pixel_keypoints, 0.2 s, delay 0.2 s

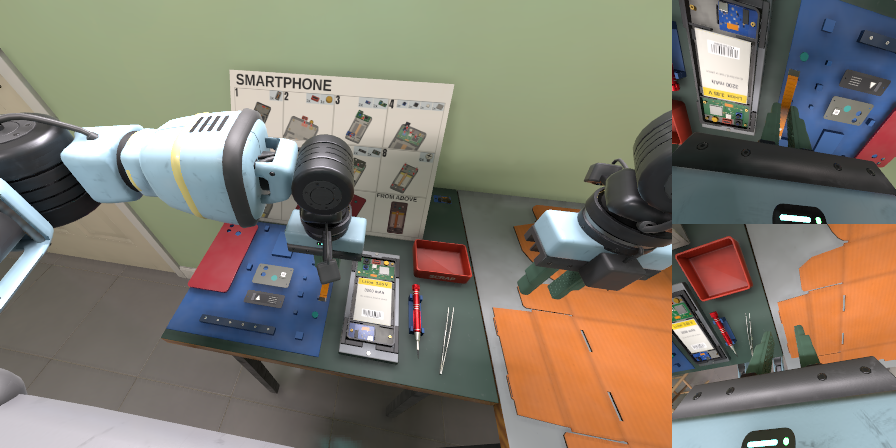R 284 86 360, 0 66 75, 99 12 -11, 30. L -14 80 461, 0 66 75, -99 -13 11, 11. Base. Head 9 49. Camera 445, 0 -66 -75

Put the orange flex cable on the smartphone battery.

R773509501 L538532435523593448538597449 B500500500
